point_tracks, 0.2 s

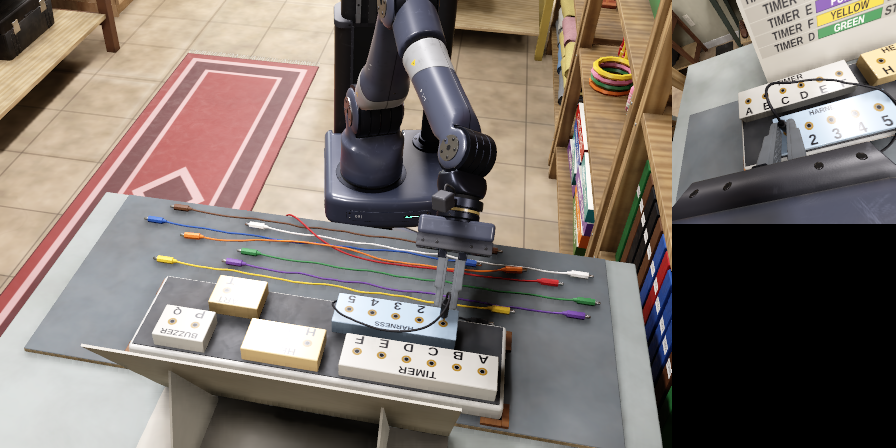R 163 113 1102, -15 99 -8, -98 -14 15, 10. Base. Camera 1022, 1 -77 -64
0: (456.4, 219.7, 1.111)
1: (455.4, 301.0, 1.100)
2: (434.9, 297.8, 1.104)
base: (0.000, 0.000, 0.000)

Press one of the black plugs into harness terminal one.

0: (456.0, 226.0, 1.118)
1: (451.7, 306.3, 1.108)
2: (437.9, 304.2, 1.111)
